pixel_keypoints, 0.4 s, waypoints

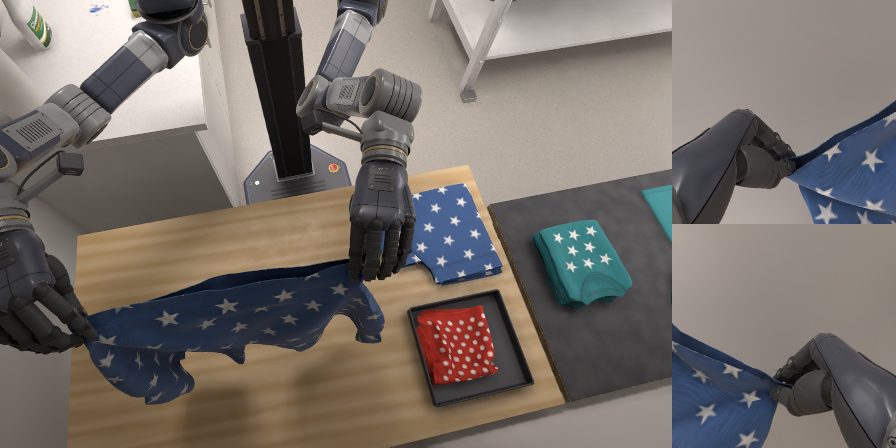R -306 130 476, 37 81 45, 41 29 -86, 0, tips 16 38 125, 22 52 126, 4 48 125, -13 47 122, -28 49 109. L 31 60 510, -9 93 36, 8 -35 93, 0, tips 15 -42 124, 22 -51 126, 4 -47 125, -13 -47 122, -28 -49 110. Base. Camera 1852, 1 -40 -92

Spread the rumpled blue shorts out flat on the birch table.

R195590512263702492260718481t505542476i496473487m502489494r500500500l500500500 L555482487542606493543621484t506460475i497525487m501512493r500499500l501499500 B500500500
